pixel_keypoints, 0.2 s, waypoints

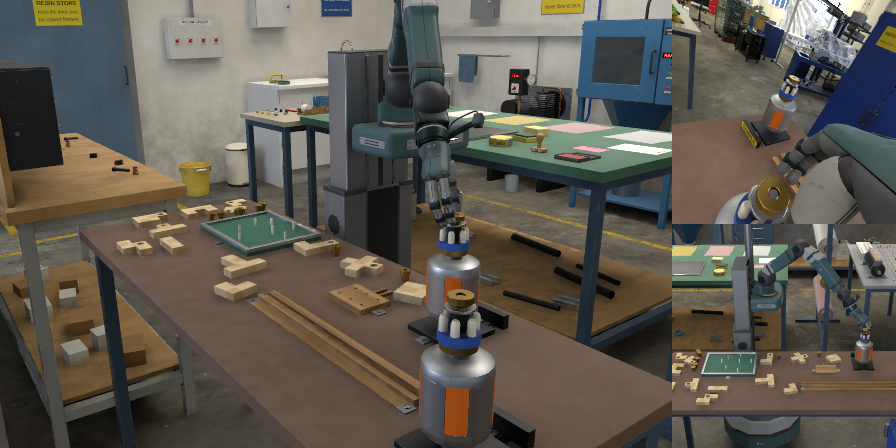R 216 -19 1171, 30 94 16, -38 28 -88, 51, tips 14 14 124, 21 80 126, 4 79 125. Base. Camera 569, -2 -96 -29

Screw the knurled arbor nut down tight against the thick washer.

R597390500619477498610490502t501500500i500499500m500500500 B500500500
